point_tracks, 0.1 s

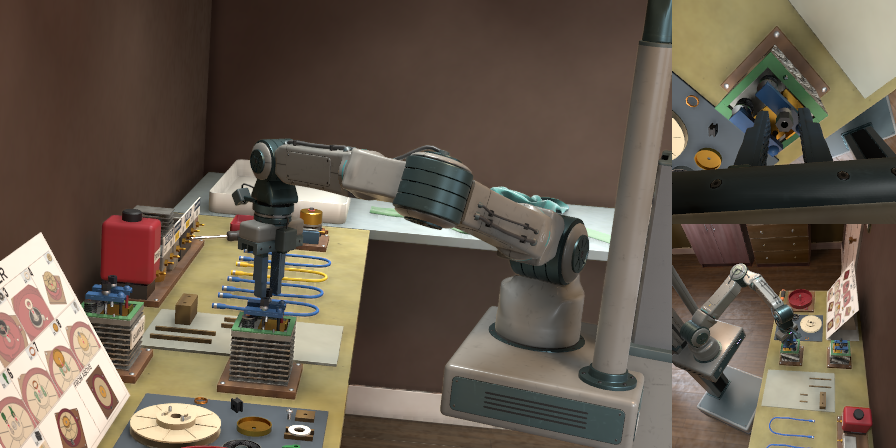R -116 110 1819, -8 97 24, 66 -13 74, 26. Base. Camera 1533, 8 -97 -24
0: (271.4, 219.6, 1.790)
1: (257.3, 289.9, 1.802)
2: (276.3, 285.2, 1.835)
base: (0.000, 0.000, 0.000)

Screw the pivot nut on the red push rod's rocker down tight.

0: (271.8, 219.8, 1.789)
1: (261.0, 291.1, 1.797)
2: (273.4, 284.6, 1.838)
